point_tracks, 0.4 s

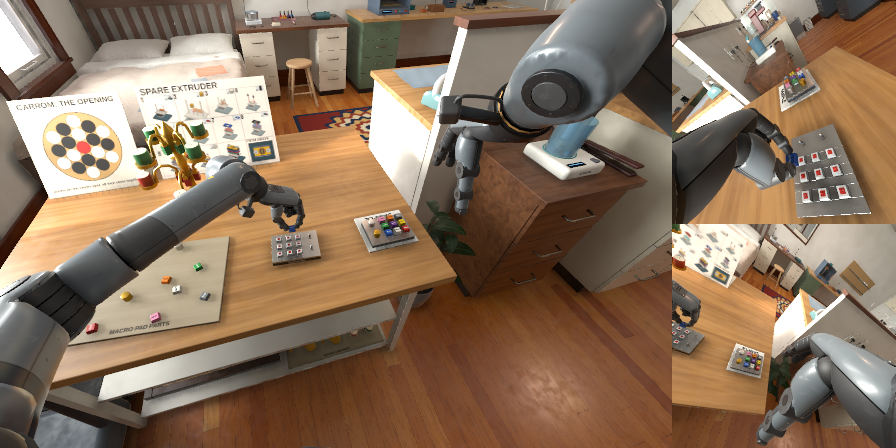R 183 -69 434, 0 69 72, 7 -72 69, 96, tips 17 -13 122, 29 106 124, 6 107 125, -18 107 121. L -121 0 742, 4 69 72, -87 37 -31, 3, tips 17 -32 124, 25 -60 125, 6 -44 72, -13 -40 64. Camera 1406, 0 -69 -72
0: (480.7, 101.7, 0.347)
1: (460.9, 203.6, 0.393)
2: (444.1, 158.4, 0.474)
3: (0.017, -0.013, 0.122)
4: (0.029, 0.106, 0.124)
5: (0.006, 0.107, 0.125)
6: (-0.018, 0.107, 0.121)
10: (282.1, 188.1, 0.655)
11: (285.9, 224.7, 0.738)
12: (293.9, 221.5, 0.745)
13: (0.017, -0.032, 0.124)
14: (0.025, -0.060, 0.125)
15: (0.006, -0.044, 0.072)
16: (-0.013, -0.040, 0.064)

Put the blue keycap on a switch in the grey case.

0: (480.6, 101.6, 0.347)
1: (460.8, 203.6, 0.393)
2: (443.9, 158.4, 0.473)
10: (288.1, 192.5, 0.669)
11: (291.6, 227.8, 0.752)
12: (298.6, 225.2, 0.758)
13: (0.017, -0.035, 0.123)
14: (0.025, -0.058, 0.124)
15: (0.006, -0.044, 0.073)
16: (-0.013, -0.040, 0.065)
